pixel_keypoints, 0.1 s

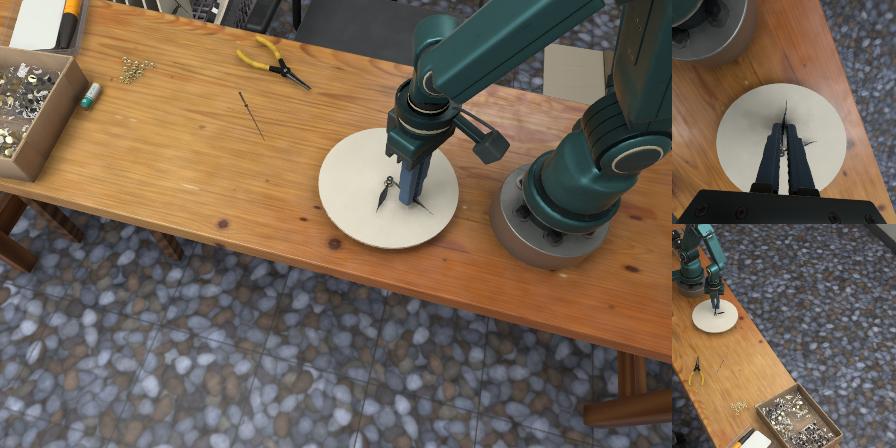R 102 -44 623, 3 51 86, -71 61 -34, 7. Camera 1293, 4 -46 -89

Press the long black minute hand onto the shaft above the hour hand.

R584363505579445503567460506
